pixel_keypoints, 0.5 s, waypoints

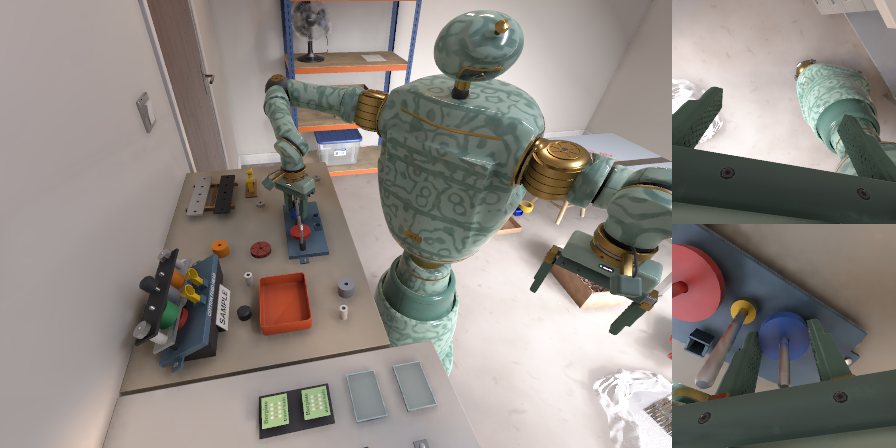R -119 -39 974, -2 77 64, -83 -36 42, 44. L 401 135 542, -2 77 63, -73 -44 52, 110. Base. Camera 1528, 2 -77 -63

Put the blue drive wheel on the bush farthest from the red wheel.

R457429502470487500451474504 L776542500
